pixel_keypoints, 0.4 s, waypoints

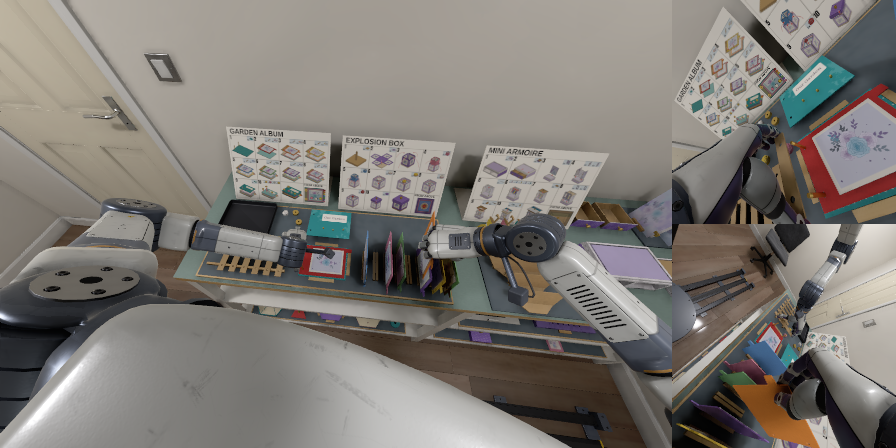R 250 78 579, 6 25 97, -99 -8 9, 0, tips 14 41 124, 21 55 125, 2 53 125, -12 49 122, -28 51 110. L -133 98 789, -18 57 80, 0 81 -58, 96, tips 15 19 119, 21 -114 120, 4 -112 122, -12 -108 122, -27 -103 103. Base. Head 21 55. Camera 771, 0 -58 -82

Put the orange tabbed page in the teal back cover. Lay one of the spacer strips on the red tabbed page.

R615533500t499538477i497472483m503485491r501496498l500500500 L466516503464564506467521504t500498501i500504502m500500500r500499500l500498499 B500500500 E500500
